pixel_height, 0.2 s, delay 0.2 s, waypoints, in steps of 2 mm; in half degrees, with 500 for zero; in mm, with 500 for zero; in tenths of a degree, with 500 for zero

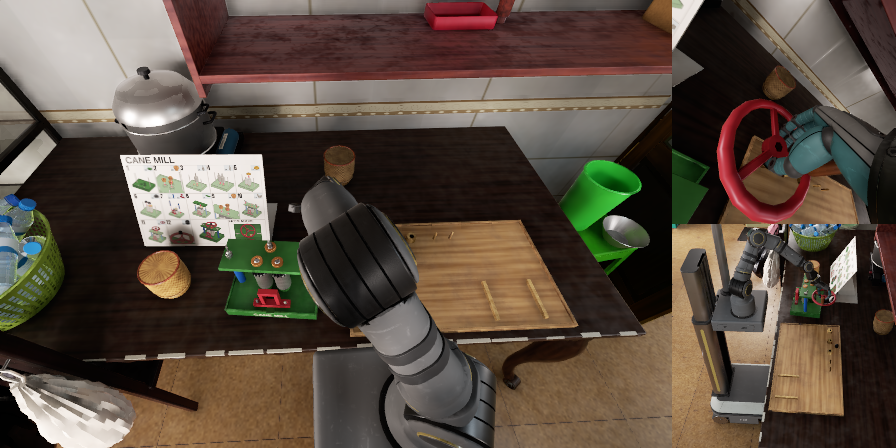R -4 596 493, 1 100 1, 22 -1 97, 26, tips 12 19 104, 18 60 105, 3 56 105. Base. Camera 1543, 0 79 61, 100 0 0

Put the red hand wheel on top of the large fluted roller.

R290225481500503500485t501513497i499490498m500497499 B500499500
